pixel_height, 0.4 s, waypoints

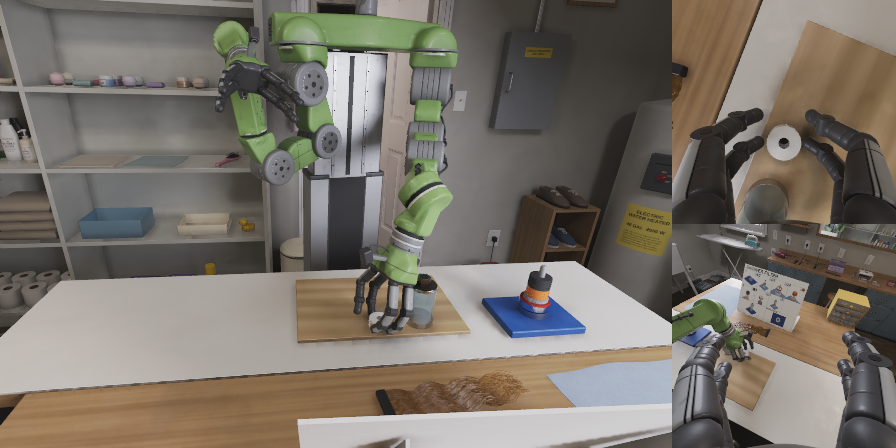R -142 57 739, 37 45 -81, -87 -15 -48, 126, tips 18 -74 147, 18 74 147, -18 74 147, -18 -74 147. L 86 436 596, -32 93 -16, -46 0 89, 46, tips 18 31 147, 18 -31 146, -18 -31 146, -18 31 146. Base. Camera 468, 1 38 93, 100 -3 0

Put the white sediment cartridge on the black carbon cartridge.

R260103411500500500500i500500500m500500500r500500500 L373316033500500500486t500493499i500510499m500510499r500490499 B500500500
